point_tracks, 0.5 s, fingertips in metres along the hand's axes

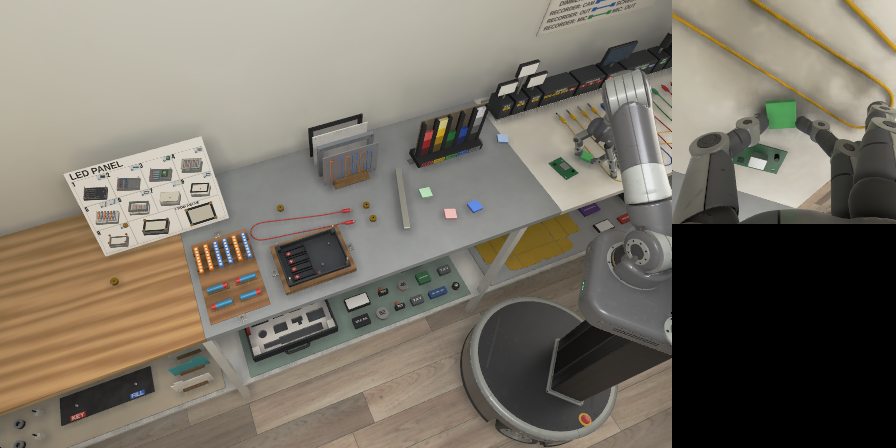R 949 -258 1717, 0 55 84, 74 56 -37, 36, tips 0 -33 176, 30 113 167, 0 26 178, -30 112 167. Base. Camera 1334, 0 -54 -84
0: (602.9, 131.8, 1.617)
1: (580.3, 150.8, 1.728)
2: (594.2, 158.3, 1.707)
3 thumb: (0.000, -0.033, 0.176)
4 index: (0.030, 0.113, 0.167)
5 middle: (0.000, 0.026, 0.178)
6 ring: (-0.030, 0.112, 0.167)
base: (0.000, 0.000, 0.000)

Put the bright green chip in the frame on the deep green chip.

0: (618.8, 115.0, 1.537)
1: (589.4, 135.3, 1.641)
2: (599.0, 142.3, 1.632)
3 thumb: (0.000, -0.028, 0.175)
5 middle: (0.000, 0.021, 0.177)
6 ring: (-0.030, 0.108, 0.169)
